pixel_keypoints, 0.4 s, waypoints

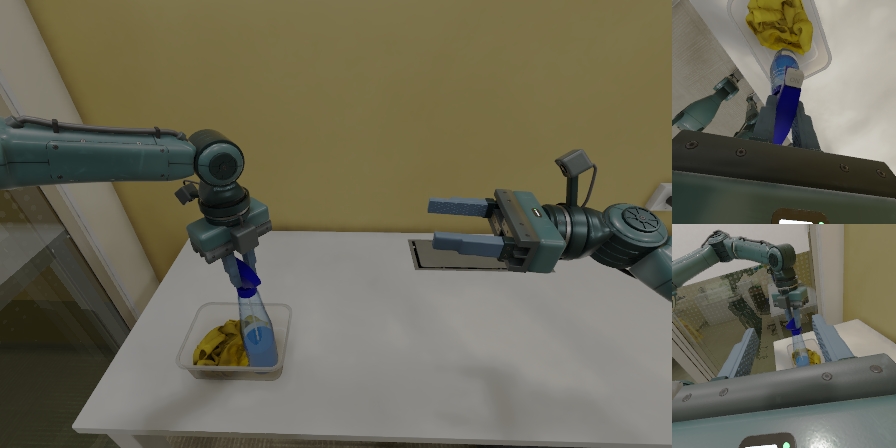R 133 -2 406, -99 -8 13, 15 -59 80, 66. L -155 84 533, 1 82 58, 68 -43 59, 19. Base. Head 0 37. Camera 1404, 0 -80 -60

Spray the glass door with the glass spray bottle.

R704507498 L378420400402522405391531424 B500500500 E501500
